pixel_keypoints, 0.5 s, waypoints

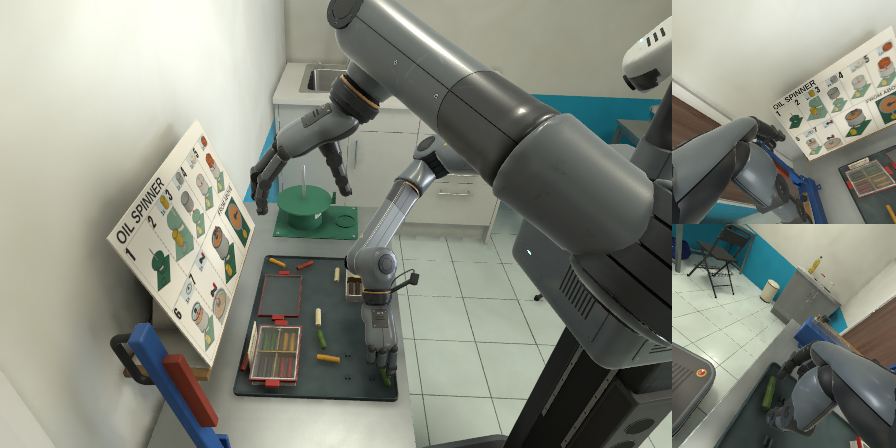R 105 305 959, -2 82 57, 4 57 -82, 27, tips 17 17 124, 26 77 125, 6 44 75, -13 40 67. L -45 -47 606, -3 81 59, 98 -8 16, 96, tips 17 13 122, 29 -106 123, 6 -107 125, -18 -107 121. Camera 859, 3 -81 -59

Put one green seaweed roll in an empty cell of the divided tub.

R553659492545697498549731487t500491500i500509500m500500500r500500501 L466327500
